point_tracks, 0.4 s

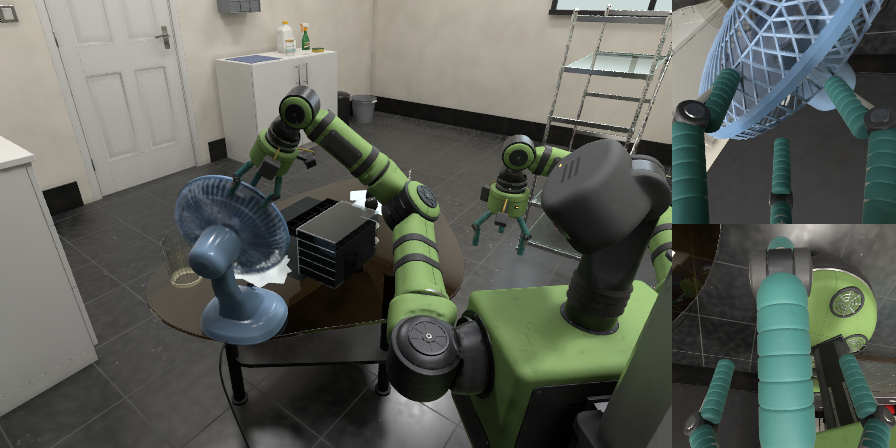R 390 47 1016, 0 87 48, 99 -5 9, 102. L -181 -64 896, -51 64 58, 72 68 -13, 71. Camera 750, 0 -88 -48
0: (507.1, 197.5, 0.958)
1: (472.8, 244.1, 1.011)
2: (521.6, 241.4, 1.021)
10: (273.6, 150.9, 0.827)
11: (264.6, 207.4, 0.890)
12: (234.7, 178.3, 0.902)

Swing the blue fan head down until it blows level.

0: (506.4, 197.6, 0.959)
1: (472.3, 244.2, 1.011)
2: (521.1, 241.4, 1.022)
10: (279.9, 152.0, 0.867)
11: (267.6, 208.7, 0.915)
12: (240.3, 181.1, 0.934)
